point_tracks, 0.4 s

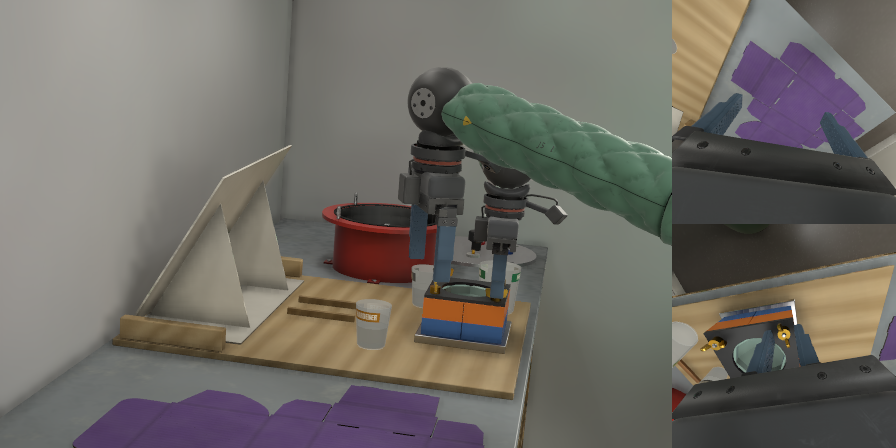R 263 104 1824, -6 98 20, -16 19 -97, 29. L 122 48 1467, -6 98 21, 19 21 -96, 110. Base. Camera 576, 7 -98 -21
0: (503.2, 214.6, 1.800)
1: (496.7, 283.1, 1.848)
2: (496.1, 290.4, 1.800)
10: (435.5, 169.3, 1.443)
11: (441.9, 272.4, 1.405)
12: (415.1, 248.0, 1.530)
base: (0.000, 0.000, 0.000)

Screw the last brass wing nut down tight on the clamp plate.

0: (502.8, 216.5, 1.801)
1: (496.7, 287.2, 1.834)
2: (495.3, 290.1, 1.815)
10: (435.0, 169.5, 1.443)
11: (441.3, 272.5, 1.406)
12: (414.7, 248.1, 1.530)
